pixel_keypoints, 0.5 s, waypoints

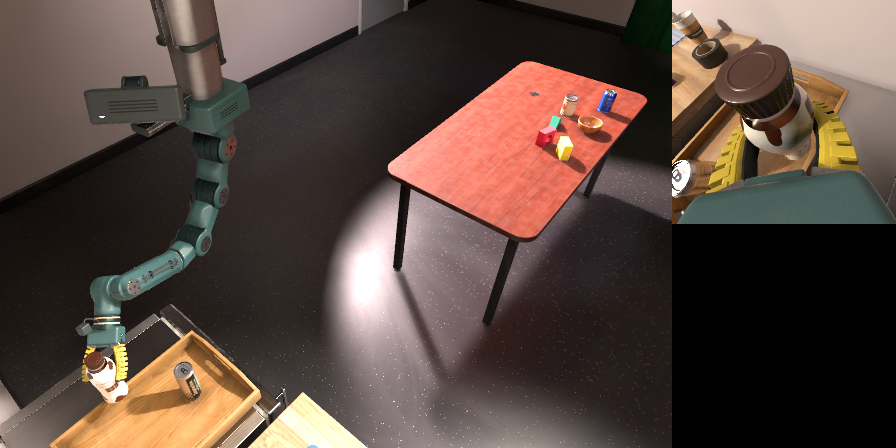R -596 402 1259, 5 98 -19, -100 5 -2, 60. Base. Camera 1437, -2 -72 -69

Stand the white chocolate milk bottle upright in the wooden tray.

R287699509304765512277773507 B500500500
